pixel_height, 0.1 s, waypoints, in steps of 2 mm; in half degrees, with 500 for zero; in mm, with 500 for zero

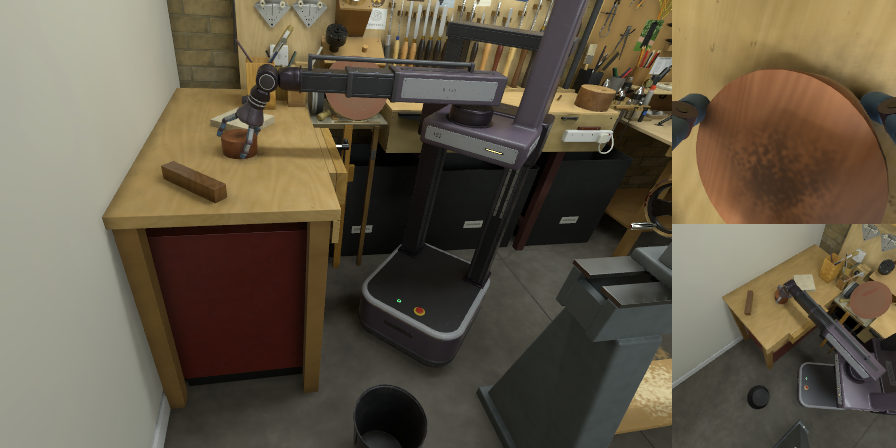R -297 538 1242, -43 90 3, 90 43 -5, 120, tips 0 -67 148, 60 34 147, -59 34 147. Camera 1473, 4 57 82, 100 -7 0

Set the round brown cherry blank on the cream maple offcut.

R237137475500500500485t500518501i474486501m525486501
